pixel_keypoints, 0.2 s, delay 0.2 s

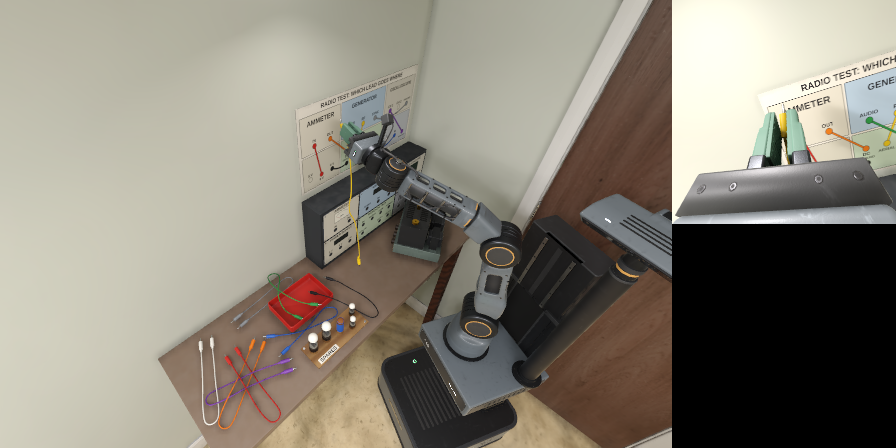R 33 -264 920, -60 -71 36, 75 -34 57, 11. Base. Camera 1039, 1 -73 -68

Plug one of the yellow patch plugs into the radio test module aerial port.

R536399501506360502510357495 B500500500
